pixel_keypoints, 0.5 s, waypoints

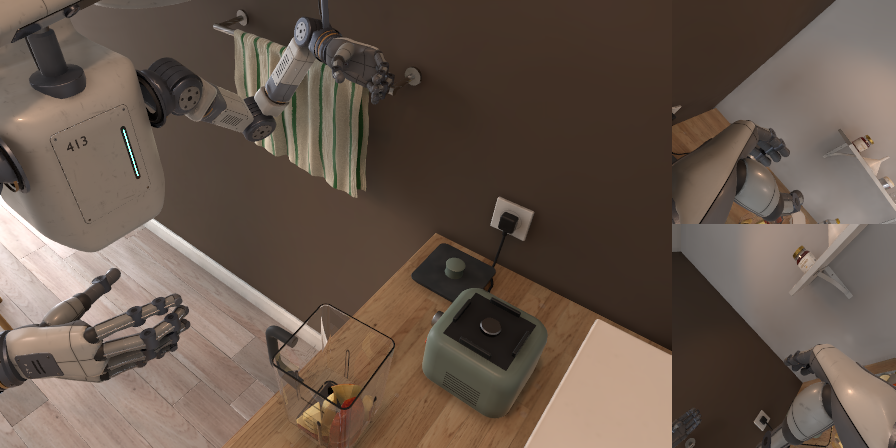R -223 77 593, 58 -50 65, 81 23 -55, 96, tips 15 -12 123, 21 106 124, 4 106 125, -13 107 122, -28 104 102. L 38 -245 878, -11 68 -73, -99 -12 4, 46, tips 15 -17 125, 21 -77 125, 4 -78 125, -12 -79 122, -27 -79 110. Camera 1814, 0 -74 -67

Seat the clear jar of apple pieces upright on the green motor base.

R206703500 L548264386505334422539329383t500498500i500502500m500503500r500503500l500501499
